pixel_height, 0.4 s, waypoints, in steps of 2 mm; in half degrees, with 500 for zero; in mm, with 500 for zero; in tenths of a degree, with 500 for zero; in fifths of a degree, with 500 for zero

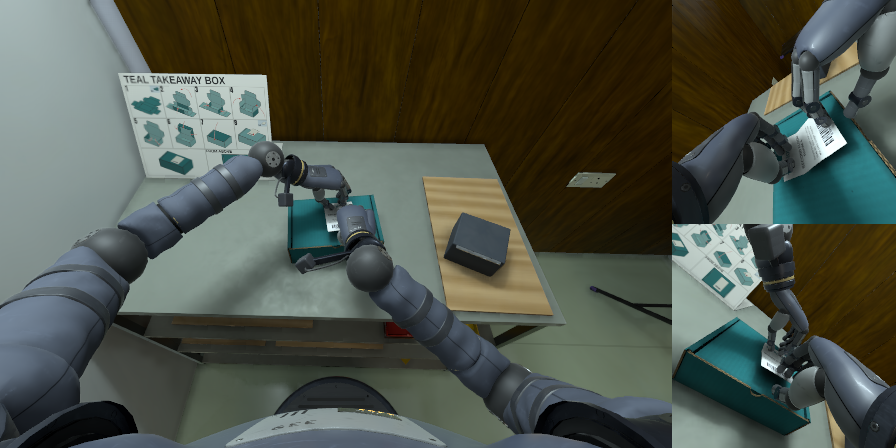R 20 527 362, -4 93 37, -9 -37 92, 18, tips 15 30 125, 21 63 126, 4 63 125, -12 64 122, -28 66 109. L -1 545 459, 21 98 5, -95 21 -23, 11, tips 15 -35 124, 21 -60 126, 4 -60 126, -13 -61 121, -28 -63 109. Base. Head 0 54. Camera 1437, 0 81 59, 100 0 0

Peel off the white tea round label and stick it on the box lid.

R372220466510487502540t500479500i500521500m500521500r500518500l500521500 L335206443498500504509t499509502i500500500m500499500r500500500l500500500 B500500500
